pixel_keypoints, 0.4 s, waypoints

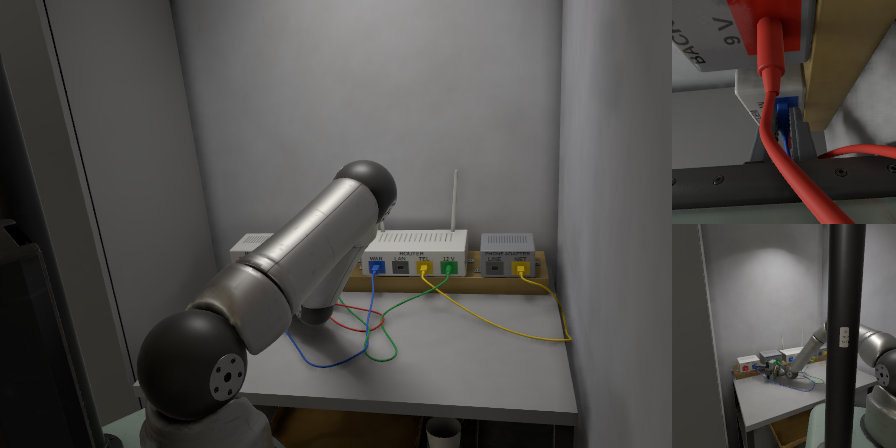R -150 105 1417, -48 -25 84, 9 94 33, 11. Base. Camera 621, -10 -94 -34

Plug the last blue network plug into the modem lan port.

R456593500432553498435580501 B500500500
